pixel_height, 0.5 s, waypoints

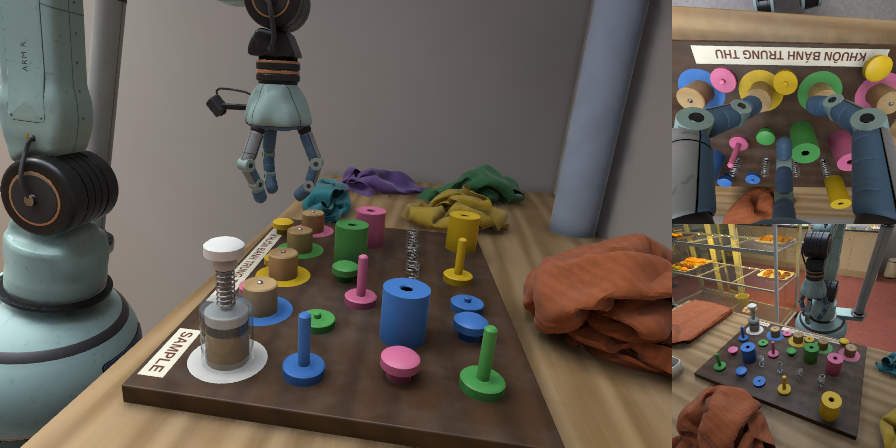R -79 159 644, 0 100 0, 61 0 79, 49, tips 0 -33 146, 28 16 147, -28 16 147. Base. Camera 297, 1 31 95, 100 -4 0

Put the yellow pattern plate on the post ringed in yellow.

R276247045500502500501t500500500i500500500m500500500 B500500500
